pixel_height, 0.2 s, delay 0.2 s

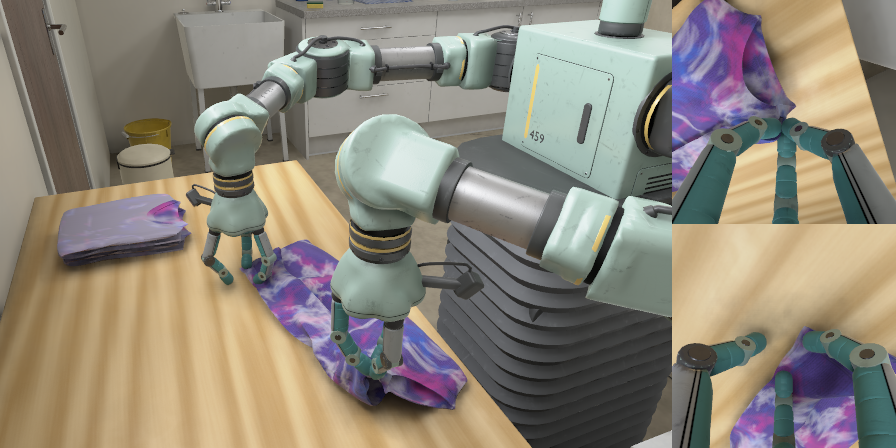R -154 493 725, 0 100 0, 87 -1 50, 40, tips 0 -27 147, 25 14 147, -25 14 147. L 41 420 438, 0 100 0, 36 0 -93, 0, tips 0 6 148, 8 -7 147, -7 0 146. Base. Camera 509, 0 49 87, 100 0 0

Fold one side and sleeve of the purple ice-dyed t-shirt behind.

R245272014500500500485t500509500i493496500m507497500 L373361089500500500525t500476484i473518478m526511480
